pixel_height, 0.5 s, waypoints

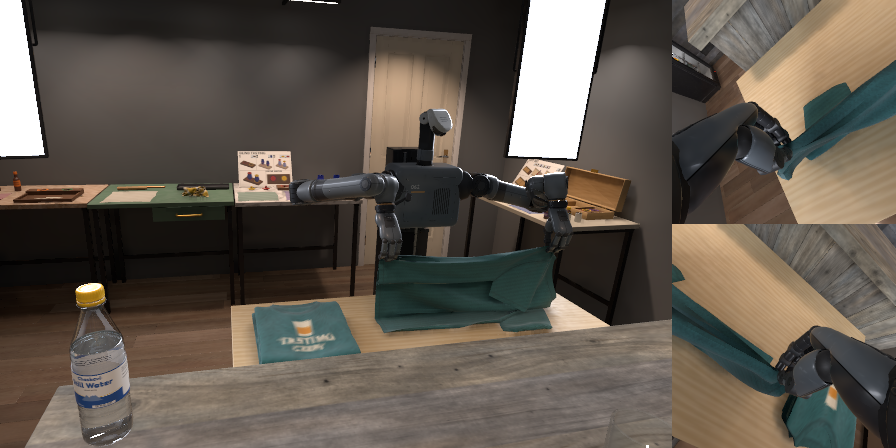R 187 489 1335, -7 95 31, 22 32 -92, 0, tips 17 47 120, 25 60 125, 6 60 124, -13 54 121. L 765 489 1470, -7 94 32, -22 -33 92, 0, tips 18 -45 121, 25 -61 125, 6 -59 125, -13 -53 121. Base. Camera 729, 1 28 96, 100 -3 0

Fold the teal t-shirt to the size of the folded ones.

R387251245501500501500t504522488i498481492m500490496r500500500 L547244245501500500500t503475487i498522491m500510496r500500500 B500500500
